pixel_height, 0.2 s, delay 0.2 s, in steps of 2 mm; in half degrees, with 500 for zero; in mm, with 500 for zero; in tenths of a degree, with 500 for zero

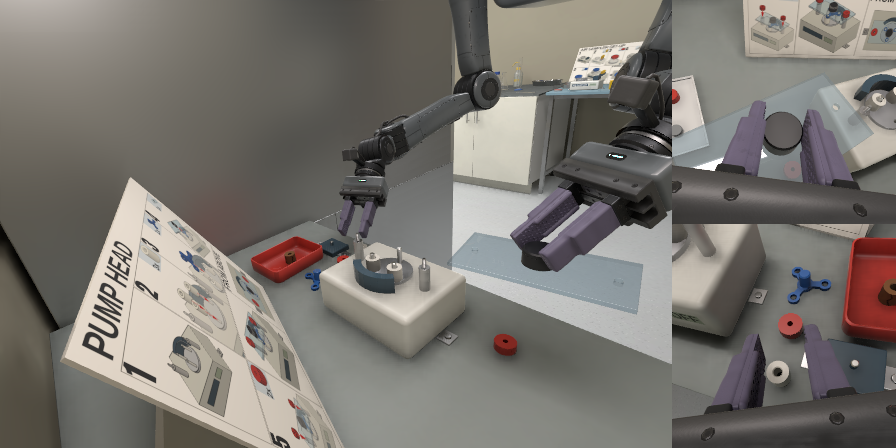R -2 318 673, -36 59 -73, -90 0 44, 36. L 191 197 326, -80 57 -18, -21 0 98, 33. Base. Camera 1199, -5 41 91, 99 12 0

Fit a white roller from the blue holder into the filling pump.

R358230438500498500500 L540244502500500500491
